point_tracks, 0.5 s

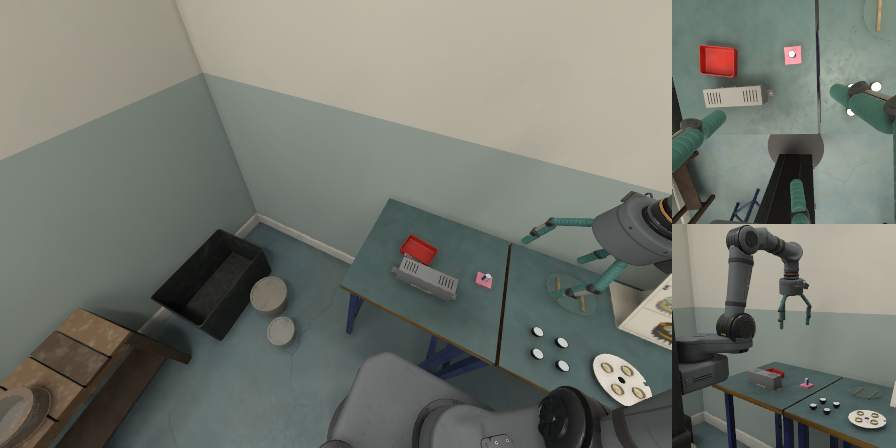R 488 92 542, -8 48 88, 99 -10 14, 128. Camera 813, 0 -63 -78
0: (608.6, 242.4, 0.436)
1: (522.6, 267.9, 0.531)
2: (579.2, 260.1, 0.552)

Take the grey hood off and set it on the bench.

0: (578.2, 243.4, 0.467)
1: (508.4, 271.0, 0.560)
2: (552.3, 258.8, 0.583)
